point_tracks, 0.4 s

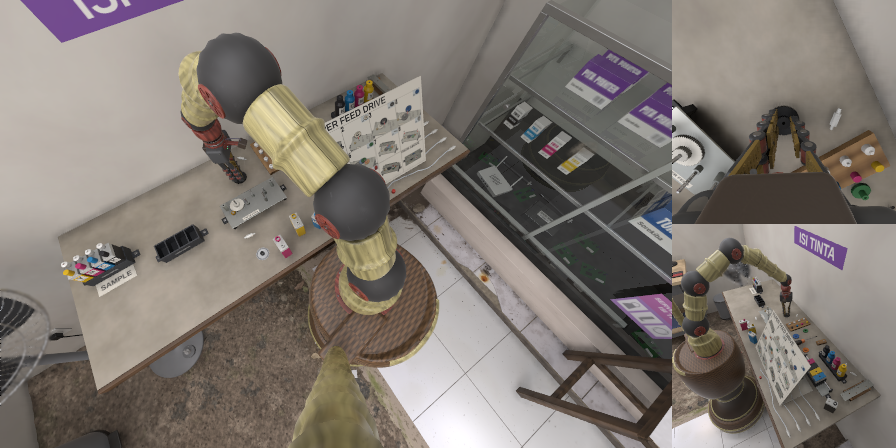R -368 -187 925, 1 39 92, -3 -92 39, 19. Base. Camera 1650, -1 -39 -92
0: (222.5, 151.9, 0.814)
1: (235.8, 177.3, 0.917)
2: (237.0, 168.5, 0.932)
base: (0.000, 0.000, 0.000)

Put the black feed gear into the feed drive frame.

0: (220.6, 149.4, 0.798)
1: (234.5, 173.2, 0.905)
2: (235.2, 168.5, 0.913)
